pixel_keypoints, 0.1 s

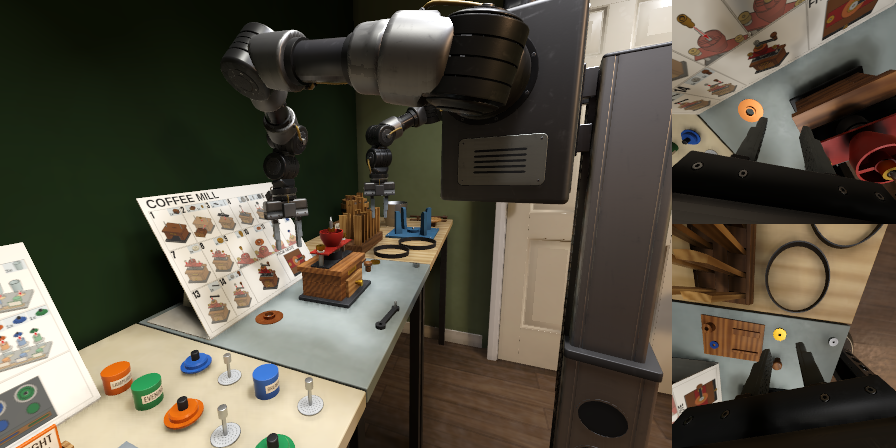R 163 -35 1150, 4 98 19, 100 -2 -8, 33. L -128 55 836, 7 99 13, 91 -12 39, 46. Base. Camera 1227, -4 -98 -19

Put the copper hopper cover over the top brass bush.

R542437501 L439488458456553458432557467 B500500500
